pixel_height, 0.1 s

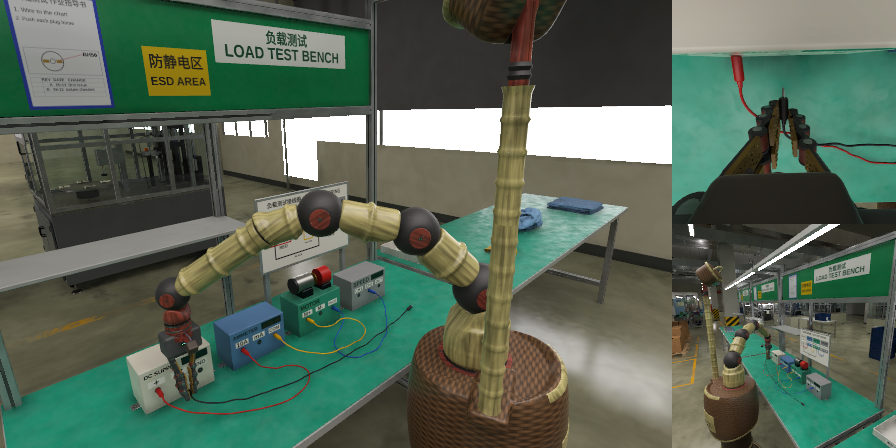R -411 706 877, 0 100 0, 72 0 69, 11. Base. Camera 785, -1 29 96, 100 3 0

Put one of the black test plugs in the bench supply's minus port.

R185386073500500501489 B500500500
